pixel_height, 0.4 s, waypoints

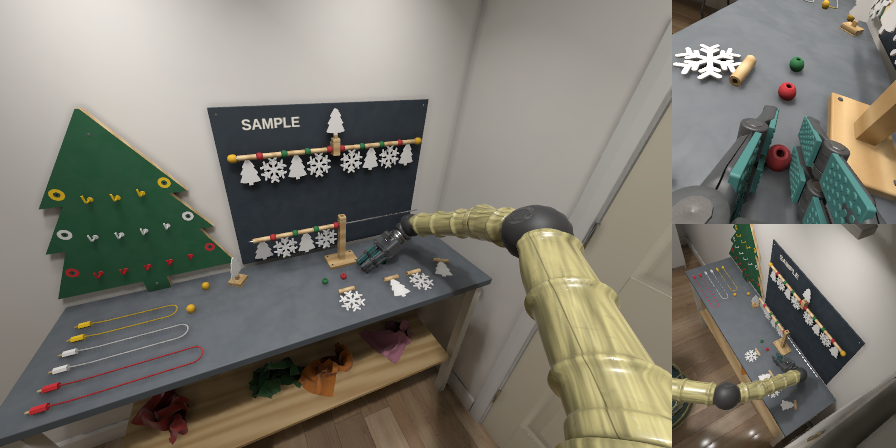R 108 622 768, -77 52 -36, -42 1 91, 22. Base. Head -6 30. Camera 653, 0 50 86, 100 0 0

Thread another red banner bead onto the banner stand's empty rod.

R365259055500500500497 B500500500 E500500
